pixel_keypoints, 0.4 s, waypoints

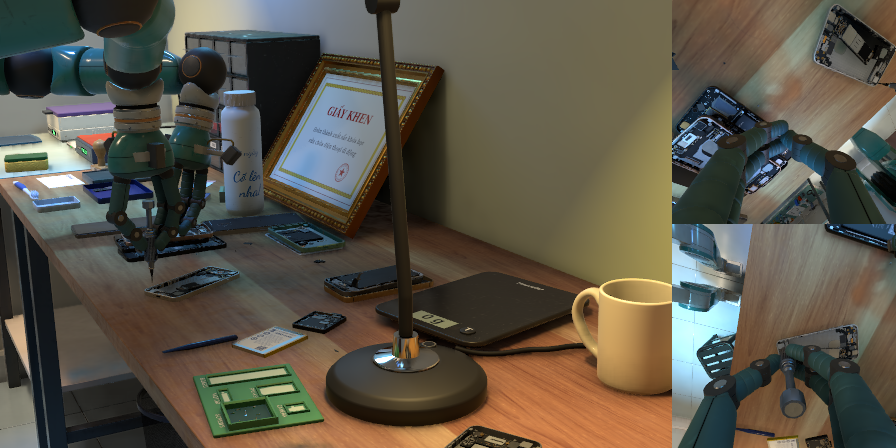R -250 21 1230, 3 97 24, 71 -19 68, 4, tips 0 -11 144, 12 10 146, -12 11 146. L -242 0 1399, -17 98 0, -34 -6 -94, 0, tips 0 5 145, 12 -3 147, -12 -5 146. Base. Camera 391, -2 -97 -25

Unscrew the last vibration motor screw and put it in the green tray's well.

R305388501305520509320520494t500520489i500485493m500482492 L354382500t500498500i500502499m500501499 B500500500
